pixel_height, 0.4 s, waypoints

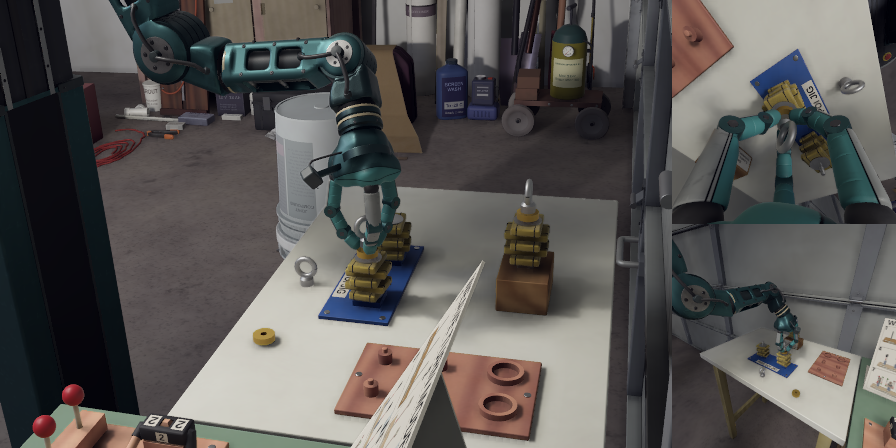R 14 545 1135, 0 100 0, -20 0 98, 14, tips 0 -13 152, 14 8 152, -14 8 152. Base. Camera 647, -2 42 91, 100 5 0

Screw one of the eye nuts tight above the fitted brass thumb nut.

R366238102501578500486t500511495i488492493m513492493 B500500499
